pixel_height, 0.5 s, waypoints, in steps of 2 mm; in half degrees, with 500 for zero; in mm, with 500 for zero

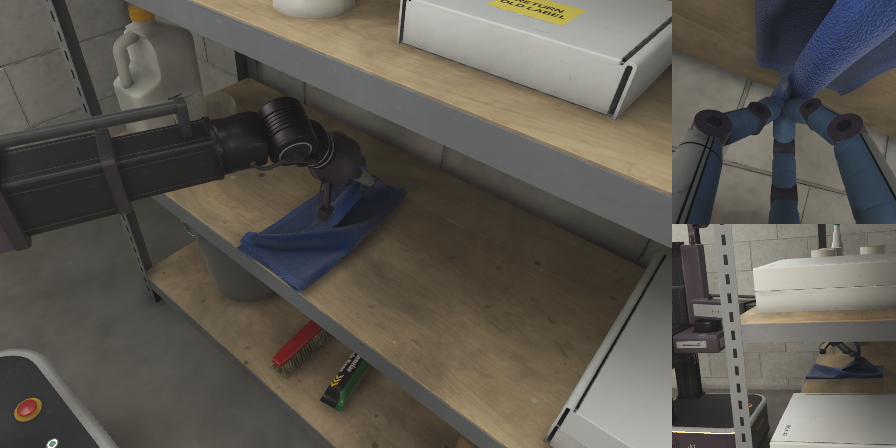R 48 554 745, 46 70 55, -72 -8 69, 0, tips 0 -12 148, 7 5 148, -4 2 147. Camera 1176, 1 67 74, 100 -1 0

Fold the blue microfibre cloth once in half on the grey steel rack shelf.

R357166319515540501499t500512494i485490491m511494493
